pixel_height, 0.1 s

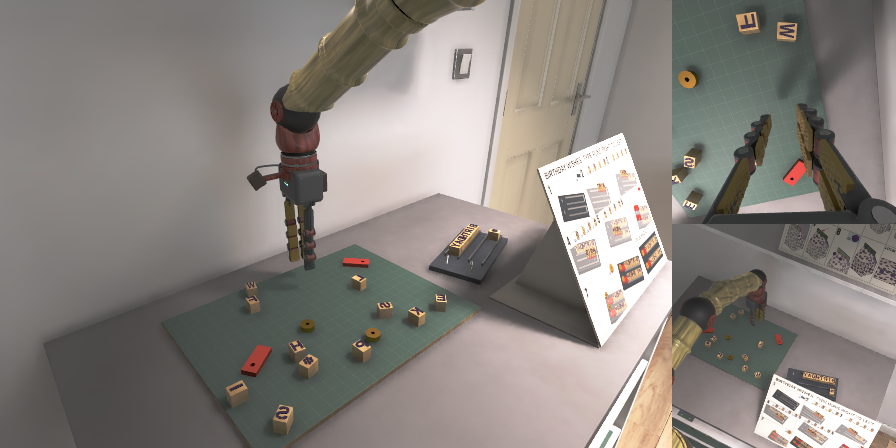R -64 372 696, 1 100 1, -46 0 89, 34. Base. Camera 445, 0 40 91, 100 1 0

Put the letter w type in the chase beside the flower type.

R273260071500506501500 B500500500
